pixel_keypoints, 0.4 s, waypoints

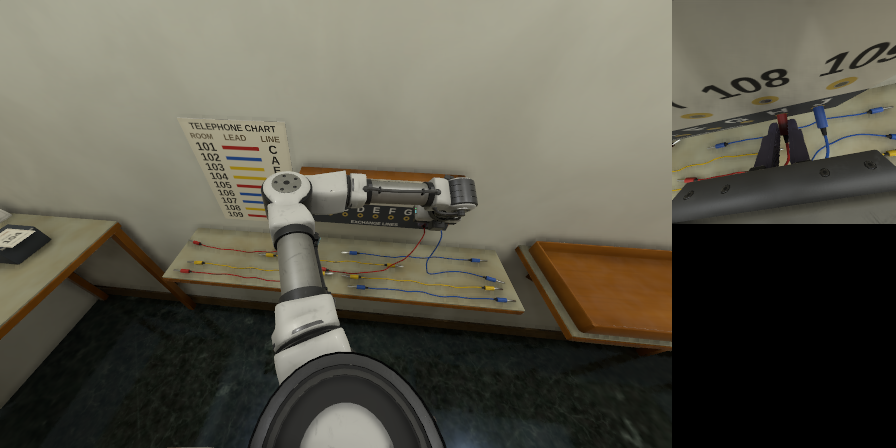R 277 -5 702, 5 25 97, 100 7 -7, 13. Base. Camera 682, 0 -70 -71

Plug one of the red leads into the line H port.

R602480499579496500594497499 B500500500
